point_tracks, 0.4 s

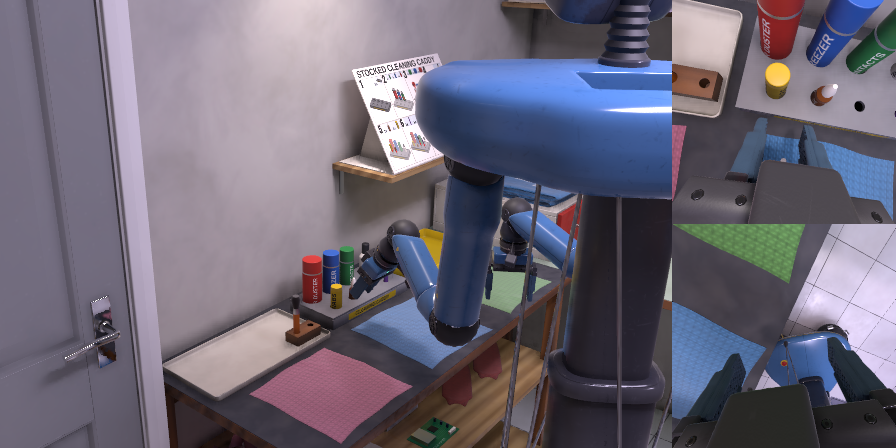R 444 180 1885, 0 93 36, 99 4 -10, 94. L 66 168 1883, -42 64 65, 66 -27 70, 38. Base. Camera 938, 0 -93 -36
0: (511.9, 250.3, 1.841)
1: (485.2, 292.1, 1.890)
2: (530.3, 294.3, 1.879)
10: (382.3, 260.2, 1.805)
11: (367.8, 284.7, 1.903)
12: (353.5, 292.3, 1.862)
base: (0.000, 0.000, 0.000)

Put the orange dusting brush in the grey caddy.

0: (511.8, 250.2, 1.841)
1: (485.1, 292.0, 1.890)
2: (530.2, 294.2, 1.879)
10: (363.6, 273.2, 1.744)
11: (347.9, 296.8, 1.842)
12: (332.9, 304.9, 1.801)
